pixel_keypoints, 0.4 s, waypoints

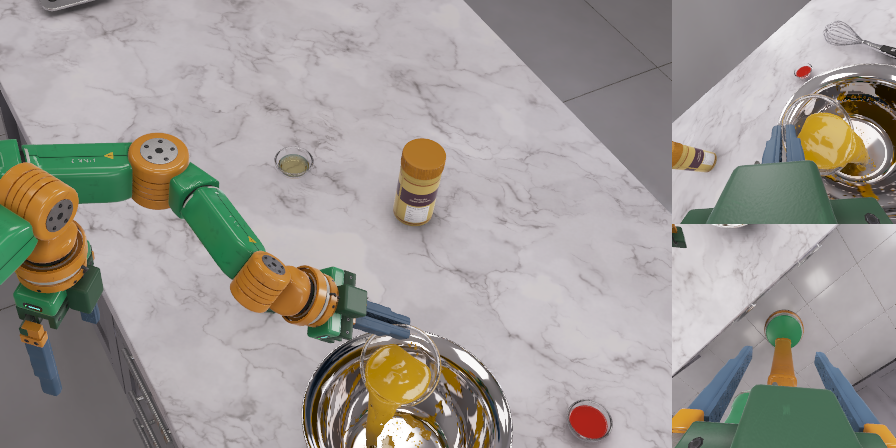R -272 126 1017, -8 64 77, -27 73 -63, 80. L 80 130 1252, 72 29 63, -7 94 -35, 4. Camera 1227, 7 -64 -77

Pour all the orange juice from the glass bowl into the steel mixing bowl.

R220578500257625500214742500 L484642493560666493560642489
